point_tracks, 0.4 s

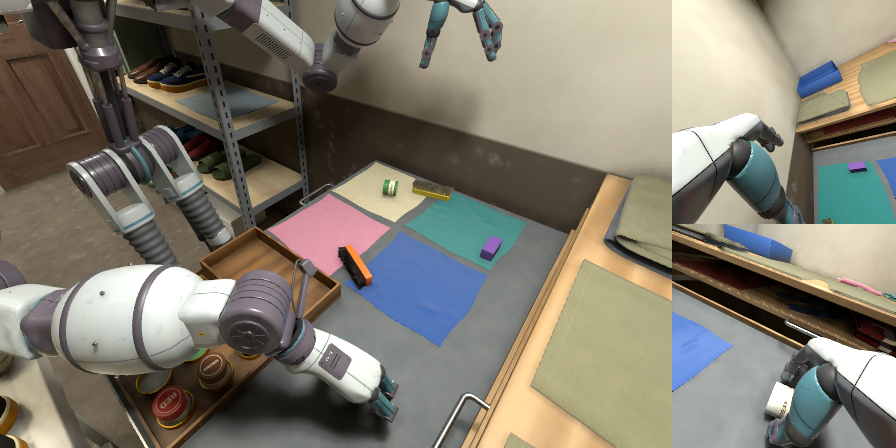R 39 273 560, 16 61 78, 83 35 -44, 66, tips 21 15 153, 30 101 154, 5 101 154. L 276 -381 740, 19 78 59, -94 -4 34, 119, tips 21 14 152, 30 -130 154, 6 -130 154. Base. Camera 606, -2 -77 -64
0: (348.9, 362.6, 0.467)
1: (336.7, 367.9, 0.579)
2: (379.6, 395.8, 0.542)
3: (0.021, 0.015, 0.153)
4: (0.030, 0.101, 0.154)
5: (0.005, 0.101, 0.154)
10: (458.1, -7.7, 0.669)
11: (424.7, 59.9, 0.764)
12: (489.8, 51.2, 0.716)
13: (0.021, 0.014, 0.152)
14: (0.030, -0.130, 0.154)
15: (0.006, -0.130, 0.154)
base: (0.000, 0.000, 0.000)

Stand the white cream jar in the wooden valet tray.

0: (363.2, 340.2, 0.490)
1: (338.5, 365.8, 0.582)
2: (381.1, 393.5, 0.545)
10: (458.1, -7.7, 0.669)
11: (424.6, 60.0, 0.764)
12: (489.8, 51.3, 0.716)
